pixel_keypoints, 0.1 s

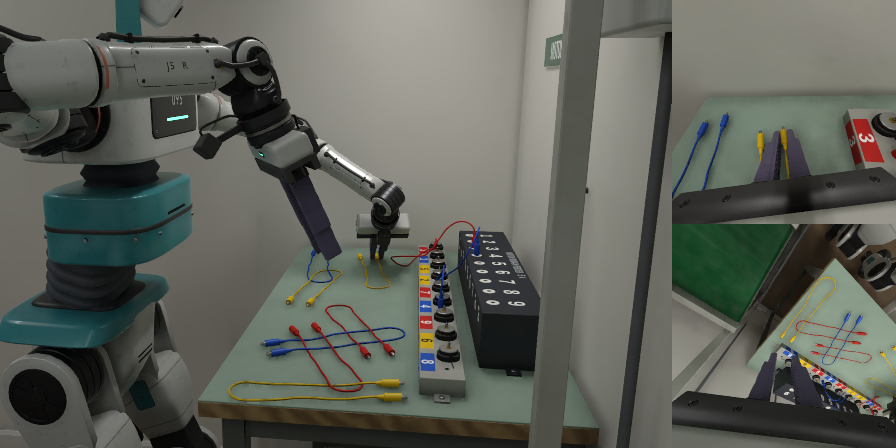R -14 29 853, 39 85 36, -37 -21 90, 26. L 109 79 1681, -5 53 85, 100 -1 6, 11. Base. Camera 1251, 1 -97 -22

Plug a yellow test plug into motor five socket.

R452415500 L544504498543539498536539498 B500500500
